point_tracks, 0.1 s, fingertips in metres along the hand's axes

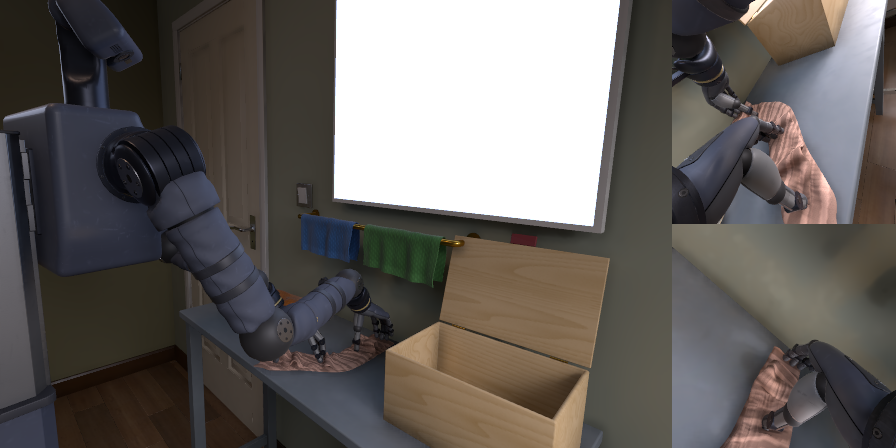R 89 324 1066, 0 99 17, 66 -13 74, 87, tips 15 -4 124, 21 98 125, 4 98 125, -13 98 122, -28 98 105. L -98 341 980, 2 99 16, -100 2 -1, 96, tips 15 8 123, 21 -105 125, 4 -105 125, -12 -106 122, -28 -103 103. Camera 506, 1 -99 -15
0: (367.6, 298.4, 1.046)
1: (355.0, 346.5, 1.027)
2: (378.1, 332.9, 1.106)
3 thumb: (0.015, -0.004, 0.124)
4 index: (0.021, 0.098, 0.125)
5 middle: (0.004, 0.098, 0.125)
6 ring: (-0.013, 0.098, 0.122)
7 little: (-0.028, 0.098, 0.105)
10: (295.0, 312.0, 0.961)
11: (273.9, 357.2, 0.979)
12: (319.4, 356.1, 0.981)
13 thumb: (0.015, 0.008, 0.123)
14 index: (0.021, -0.105, 0.125)
15 middle: (0.004, -0.105, 0.125)
16 ring: (-0.012, -0.106, 0.122)
17 little: (-0.028, -0.103, 0.103)

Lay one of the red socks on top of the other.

0: (368.2, 298.3, 1.048)
1: (354.8, 346.8, 1.026)
2: (379.4, 332.4, 1.110)
3 thumb: (0.015, -0.008, 0.124)
4 index: (0.021, 0.101, 0.125)
5 middle: (0.004, 0.101, 0.125)
6 ring: (-0.013, 0.101, 0.121)
7 little: (-0.028, 0.101, 0.104)
10: (295.0, 312.7, 0.962)
11: (274.1, 357.9, 0.980)
12: (319.4, 356.7, 0.981)
13 thumb: (0.015, 0.006, 0.124)
14 index: (0.021, -0.104, 0.125)
15 middle: (0.003, -0.105, 0.125)
